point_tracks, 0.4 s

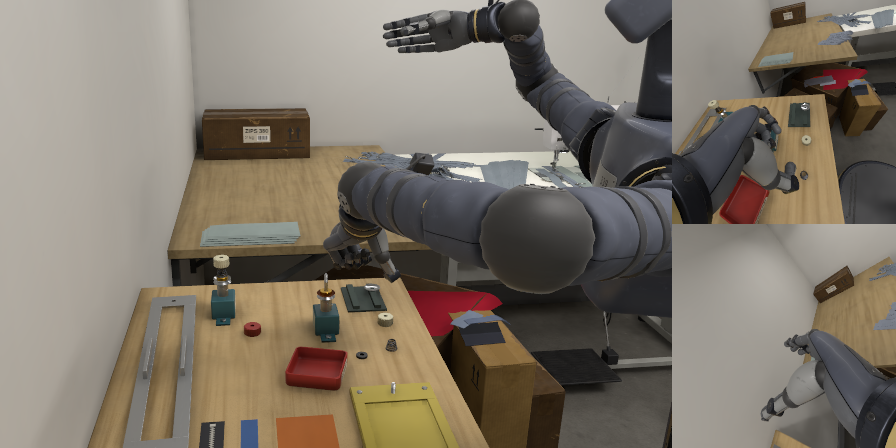R 117 -367 1299, -97 22 -14, -20 -29 94, 96, tips 15 -12 123, 21 106 124, 4 106 125, -13 107 122, -28 104 102. L 64 73 1053, 35 79 51, 52 29 -80, 32, tips 16 -14 111, 16 -78 109, 6 -44 74, -10 -40 66, -21 -39 60. Base. Camera 545, 1 -94 -33
0: (456.5, 17.8, 1.316)
1: (406.0, 29.8, 1.245)
2: (388.5, 28.6, 1.353)
3: (0.015, -0.012, 0.123)
4: (0.021, 0.106, 0.124)
5: (0.004, 0.106, 0.125)
6: (-0.013, 0.107, 0.122)
7: (-0.028, 0.104, 0.102)
10: (350.3, 207.9, 0.992)
11: (386.1, 276.3, 1.033)
12: (367.1, 264.5, 1.074)
13: (0.016, -0.014, 0.111)
14: (0.016, -0.078, 0.109)
15: (0.006, -0.044, 0.074)
16: (-0.010, -0.040, 0.066)
17: (-0.021, -0.039, 0.060)
base: (0.000, 0.000, 0.000)

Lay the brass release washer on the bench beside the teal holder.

10: (334.9, 197.1, 1.019)
11: (358.2, 267.8, 1.061)
12: (345.9, 259.7, 1.090)
13: (0.017, -0.026, 0.107)
14: (0.017, -0.070, 0.107)
16: (-0.010, -0.040, 0.065)
